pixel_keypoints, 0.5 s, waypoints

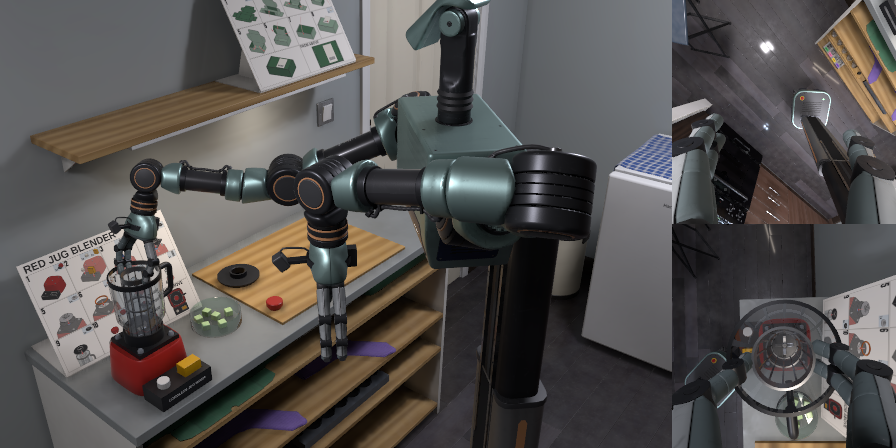R -469 114 1676, -19 96 23, -77 -29 57, 60, tips 0 -40 145, 12 37 146, -12 37 146. L -9 153 1120, 2 89 46, -9 -46 88, 126, tips 0 75 145, 12 -74 147, -12 -74 147. Base. Camera 1158, -2 -89 -46

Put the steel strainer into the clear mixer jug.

R306500501309580503292567498t500507500i500494499m500494500 L491545500 B500500500
